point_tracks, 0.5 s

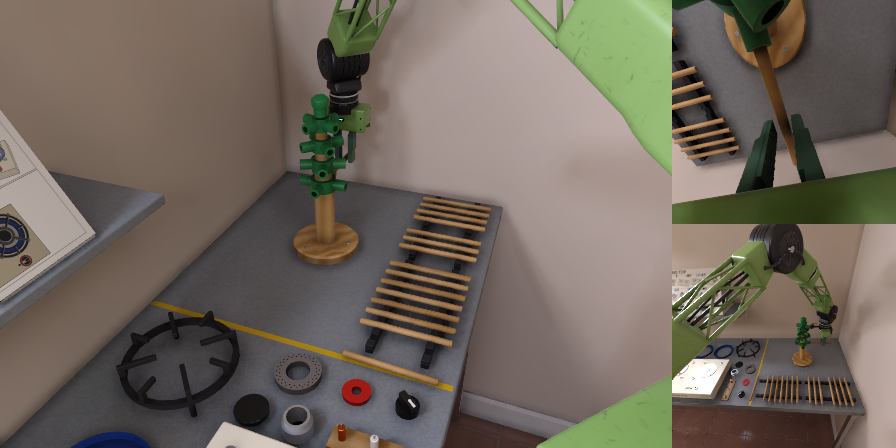R 22 -148 1211, 3 84 55, -93 -18 33, 21. Base. Camera 688, -3 -84 -54
0: (343.3, 111.7, 1.145)
1: (352.4, 161.6, 1.204)
2: (336.3, 159.2, 1.217)
base: (0.000, 0.000, 0.000)

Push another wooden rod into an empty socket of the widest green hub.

0: (358.9, 102.9, 1.099)
1: (366.2, 156.3, 1.153)
2: (352.2, 151.6, 1.176)
